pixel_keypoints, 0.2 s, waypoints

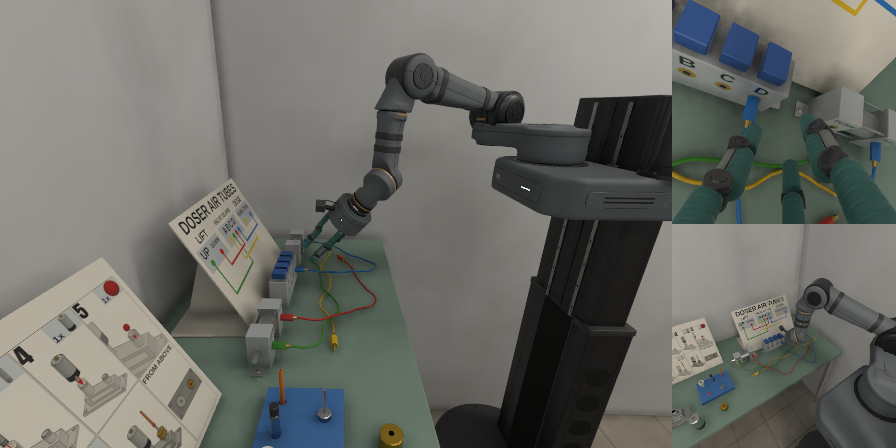R -63 78 937, -59 61 53, -66 -75 12, 42. Base. Camera 477, 1 -94 -34

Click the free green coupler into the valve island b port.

R500502505484550514472525520 B500500500
